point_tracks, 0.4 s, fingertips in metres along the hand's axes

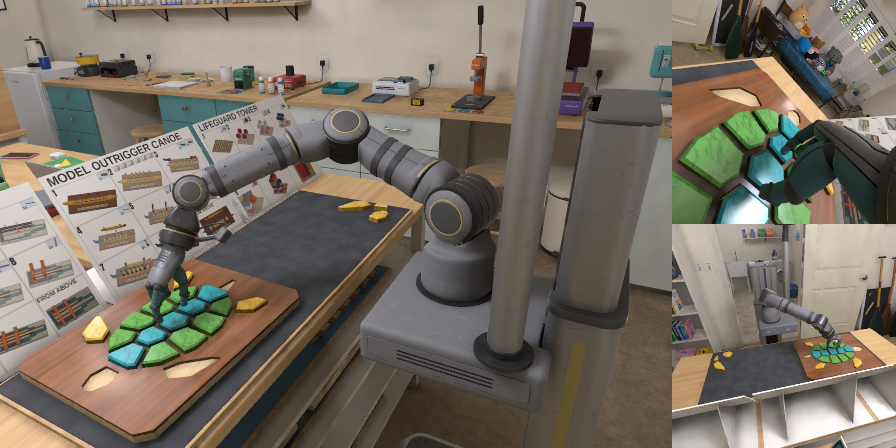R -302 157 911, 4 90 43, -51 39 -77, 30, tips 12 10 104, 12 67 106, 5 38 53. Base. Camera 589, -4 -90 -44
0: (157.8, 251.4, 0.859)
1: (180.8, 301.6, 0.930)
2: (159.9, 315.9, 0.891)
3 thumb: (0.012, 0.010, 0.104)
4 index: (0.012, 0.067, 0.106)
5 middle: (0.005, 0.038, 0.053)
base: (0.000, 0.000, 0.000)

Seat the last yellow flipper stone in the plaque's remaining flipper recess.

0: (157.3, 249.3, 0.857)
1: (179.7, 300.3, 0.927)
2: (160.1, 313.6, 0.891)
3 thumb: (0.012, 0.012, 0.104)
4 index: (0.012, 0.066, 0.106)
5 middle: (0.005, 0.037, 0.062)
